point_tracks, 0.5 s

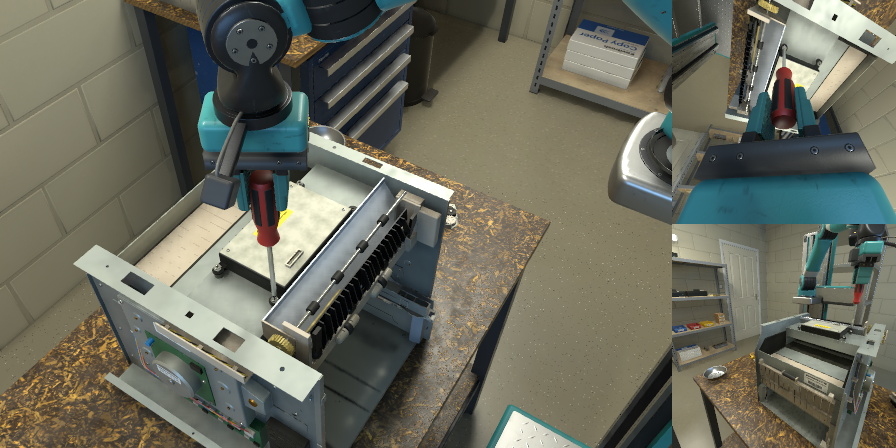R -74 -35 635, 0 68 74, -100 -1 0, 27. Camera 941, 0 -68 -73
0: (250.8, 90.1, 0.547)
1: (285.5, 188.9, 0.635)
2: (239.4, 188.7, 0.635)

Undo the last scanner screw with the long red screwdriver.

0: (253.2, 92.6, 0.545)
1: (271.0, 203.3, 0.621)
2: (258.8, 179.7, 0.644)
